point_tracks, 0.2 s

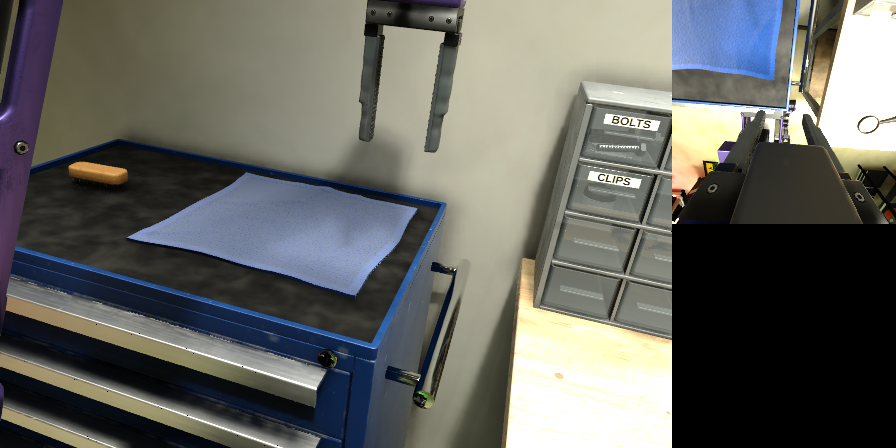R 62 -89 545, -8 91 40, 94 21 -28, 54. Camera 1304, 8 -91 -40
0: (416.0, 0.3, 0.497)
1: (362.2, 126.2, 0.555)
2: (436.1, 138.5, 0.534)

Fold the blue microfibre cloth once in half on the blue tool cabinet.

0: (394.7, 41.2, 0.531)
1: (353.0, 157.0, 0.587)
2: (407.8, 167.3, 0.570)
